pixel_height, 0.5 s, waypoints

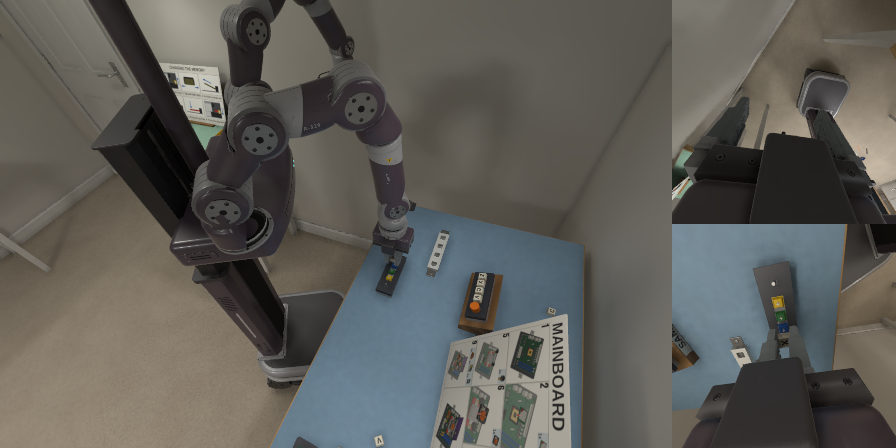R 60 740 515, 0 100 0, -90 0 43, 17. L -33 598 1072, 0 100 0, 5 0 -100, 94. Base. Camera 805, -10 74 66, 99 13 0

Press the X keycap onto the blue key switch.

R393258059500500499483 L348111207500500500500 B500500500
